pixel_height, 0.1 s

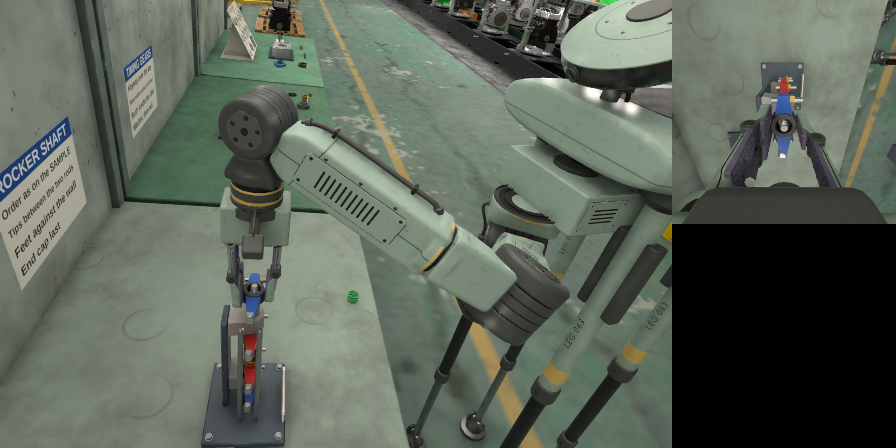R -61 426 460, 0 100 -1, 100 0 9, 31. Base. Camera 689, 7 55 83, 99 -13 0

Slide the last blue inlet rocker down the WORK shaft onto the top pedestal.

R253289258500500500470
